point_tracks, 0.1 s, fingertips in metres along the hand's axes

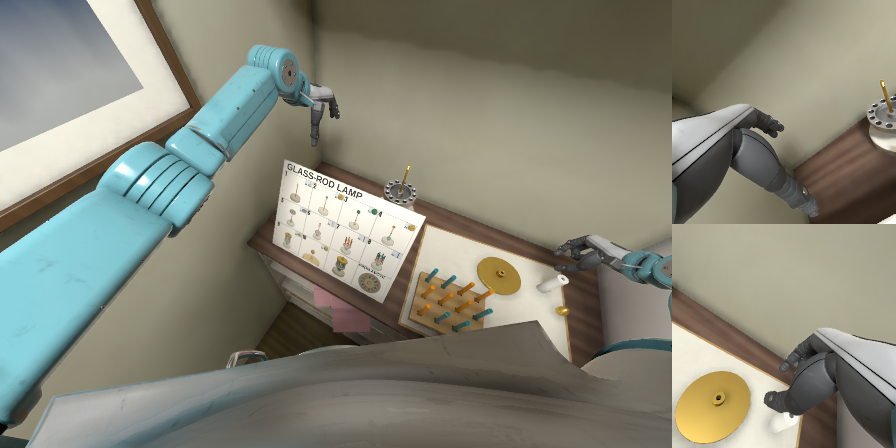R 598 95 597, -22 45 86, 46 -73 50, 22, tips 15 22 124, 15 72 126, 7 44 74. L -29 -259 603, 10 47 88, -47 80 -38, 96, tips 15 12 123, 21 -106 124, 4 -106 125. Base. Camera 701, 0 -57 -82
0: (618.8, 241.8, 0.493)
1: (559.6, 265.2, 0.586)
2: (559.0, 252.6, 0.607)
3 thumb: (0.015, 0.022, 0.124)
4 index: (0.015, 0.072, 0.126)
5 middle: (0.007, 0.044, 0.074)
10: (316.6, 81.0, 0.497)
11: (313.3, 141.0, 0.581)
12: (334.2, 113.5, 0.625)
13 thumb: (0.015, 0.012, 0.123)
14 index: (0.021, -0.106, 0.124)
15 middle: (0.004, -0.106, 0.125)
base: (0.000, 0.000, 0.000)

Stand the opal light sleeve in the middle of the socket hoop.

0: (636.2, 257.0, 0.491)
1: (574.3, 277.5, 0.586)
2: (575.8, 265.5, 0.605)
3 thumb: (0.015, 0.021, 0.124)
10: (316.7, 80.9, 0.497)
11: (313.4, 141.0, 0.581)
12: (334.3, 113.4, 0.624)
